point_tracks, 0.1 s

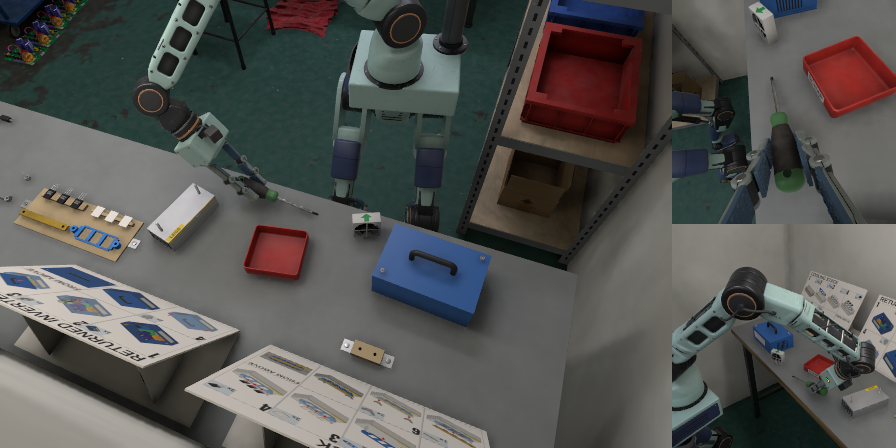R -190 -87 1037, 60 58 56, -32 81 -50, 31. Base. Camera 875, -5 -53 -84
0: (212.6, 149.7, 0.971)
1: (256.3, 176.4, 1.050)
2: (247.2, 193.5, 1.025)
base: (0.000, 0.000, 0.000)

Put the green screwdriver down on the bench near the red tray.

0: (213.9, 154.7, 0.985)
1: (253.6, 185.9, 1.058)
2: (250.1, 192.6, 1.048)
